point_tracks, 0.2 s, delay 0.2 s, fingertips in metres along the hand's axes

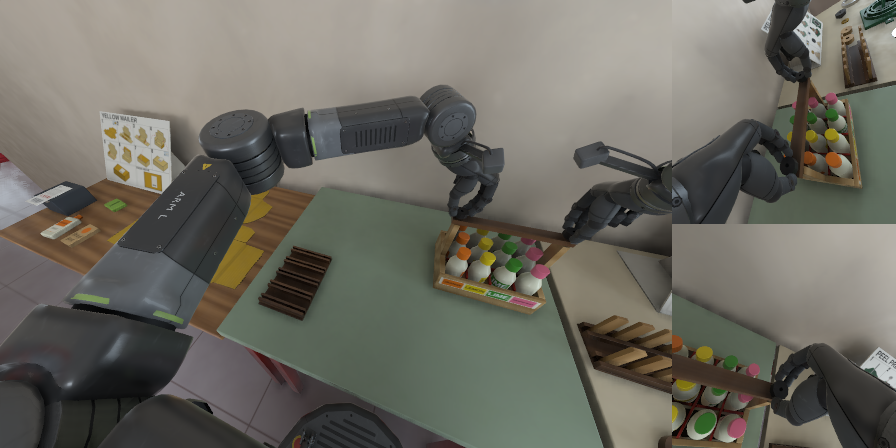R 460 14 429, 2 72 69, 57 -57 59, 21, tips 14 28 125, 24 65 126, 6 65 126, -10 40 61, -22 40 55. L 271 -31 481, 2 72 69, -97 17 -15, 22, tips 14 -28 124, 24 -65 126, 6 -65 125, -10 -40 63, -21 -40 57. Base. Camera 514, -2 -72 -69
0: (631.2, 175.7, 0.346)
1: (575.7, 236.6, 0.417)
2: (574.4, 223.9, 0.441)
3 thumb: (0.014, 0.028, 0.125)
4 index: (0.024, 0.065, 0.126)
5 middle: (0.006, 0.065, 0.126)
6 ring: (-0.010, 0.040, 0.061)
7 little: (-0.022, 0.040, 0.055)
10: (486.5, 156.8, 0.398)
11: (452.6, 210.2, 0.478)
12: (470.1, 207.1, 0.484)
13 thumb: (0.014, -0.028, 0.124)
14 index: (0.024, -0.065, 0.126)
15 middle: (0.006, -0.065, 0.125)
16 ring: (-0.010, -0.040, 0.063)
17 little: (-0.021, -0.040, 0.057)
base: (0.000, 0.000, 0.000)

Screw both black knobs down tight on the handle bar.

0: (631.0, 175.5, 0.347)
1: (569.8, 231.2, 0.427)
2: (580.8, 228.8, 0.431)
3 thumb: (0.016, 0.035, 0.123)
4 index: (0.023, 0.062, 0.125)
5 middle: (0.006, 0.062, 0.125)
6 ring: (-0.010, 0.041, 0.059)
7 little: (-0.021, 0.040, 0.054)
10: (487.1, 156.7, 0.398)
11: (455.3, 207.0, 0.485)
12: (468.7, 210.7, 0.475)
13 thumb: (0.016, -0.033, 0.123)
14 index: (0.023, -0.061, 0.125)
15 middle: (0.006, -0.064, 0.125)
16 ring: (-0.010, -0.040, 0.061)
17 little: (-0.021, -0.040, 0.055)
